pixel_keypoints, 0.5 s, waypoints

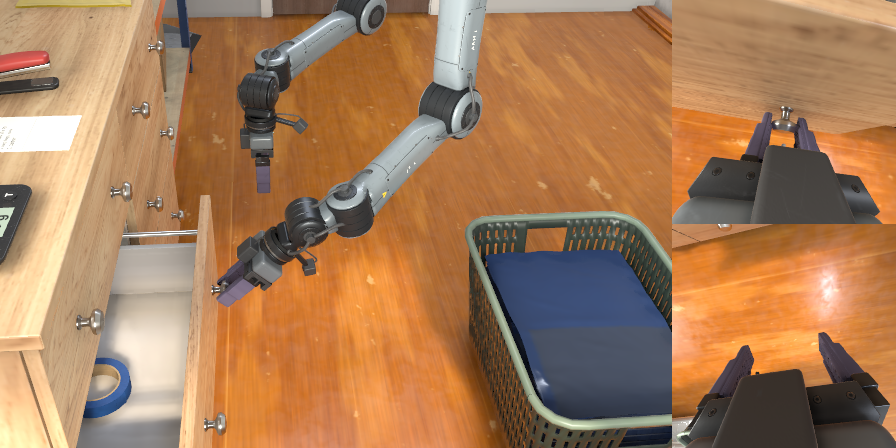R -165 -111 1675, -2 81 59, -11 -59 80, 94. L -201 122 1356, -72 60 35, -11 -59 80, 34. Base. Camera 1354, 2 -80 -59

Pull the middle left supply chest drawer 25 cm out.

R426356501428446501427406501 L485536506440588497439599517 B500500500
